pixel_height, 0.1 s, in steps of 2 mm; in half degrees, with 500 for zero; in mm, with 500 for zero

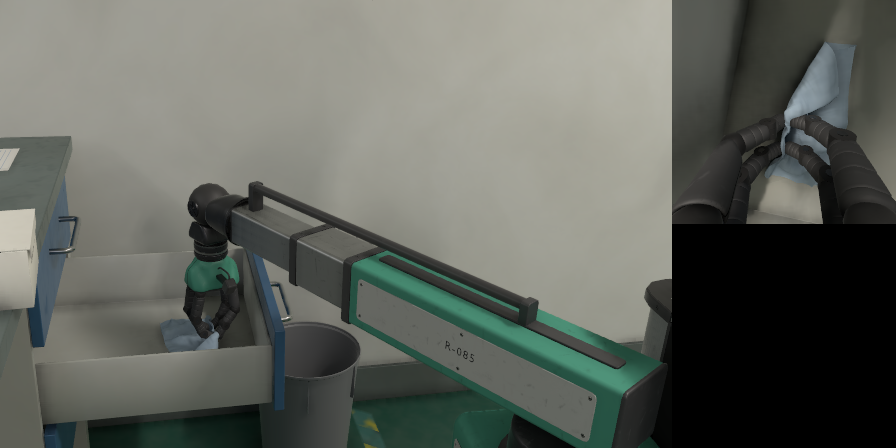R -201 730 1260, 0 100 0, -84 0 -55, 0, tips 18 -3 146, 18 12 146, -18 6 146, -18 -8 146. Camera 1180, 1 38 93, 100 -4 0

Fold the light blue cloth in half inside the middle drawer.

R212327225500500500500t500516488i500473482m500474481r500526482
